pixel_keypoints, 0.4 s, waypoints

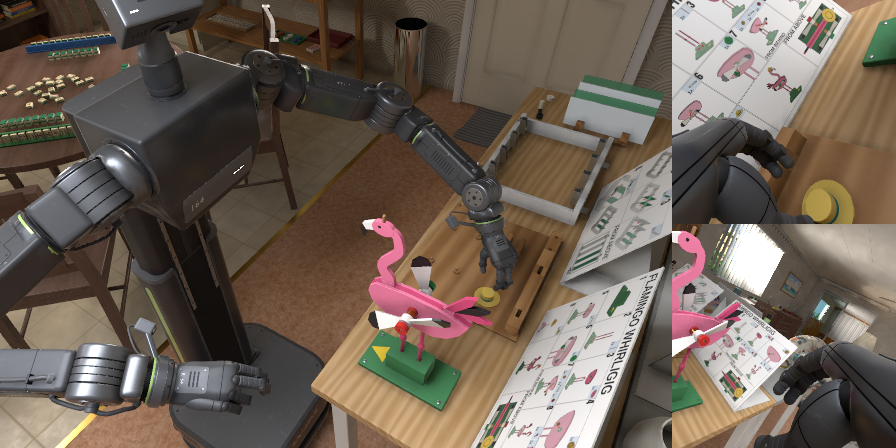R -127 238 726, 47 47 75, 88 -25 -40, 36, tips 13 15 105, 20 64 106, 5 64 105, -8 34 55, -18 32 50. L 357 124 1150, 4 72 69, -42 -61 67, 42, tips 12 -12 104, 20 -66 105, 5 -67 105, -8 -34 56, -18 -33 50. Base. Camera 981, -4 -71 -70

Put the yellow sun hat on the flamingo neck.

R356710500396745501429738499t500500500r500500500l500500500 L659550534643589530657612535t500500500i500500500m500500500r500500500l500500500 B500500500
